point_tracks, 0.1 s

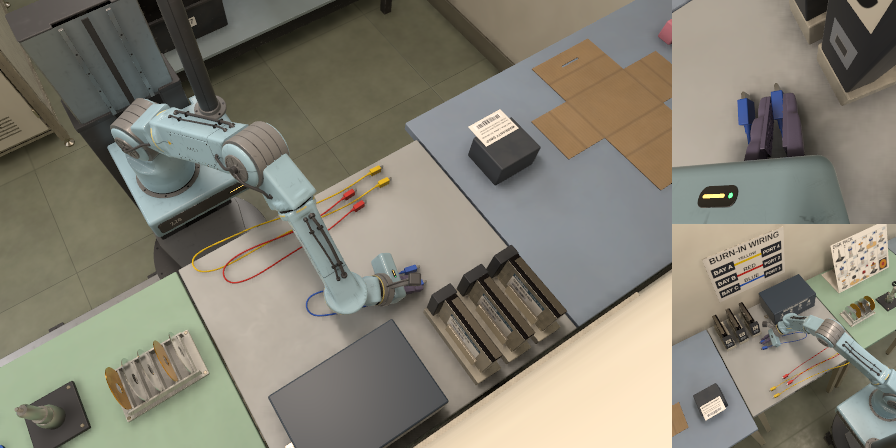R 178 138 1158, 83 -1 56, 29 86 -42, 11. Base. Camera 1981, -3 -45 -89
0: (372.7, 289.5, 1.090)
1: (412.8, 279.0, 1.164)
2: (417.7, 291.6, 1.151)
base: (0.000, 0.000, 0.000)

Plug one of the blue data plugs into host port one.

0: (365.3, 283.2, 1.085)
1: (409.4, 274.2, 1.150)
2: (412.0, 283.0, 1.143)
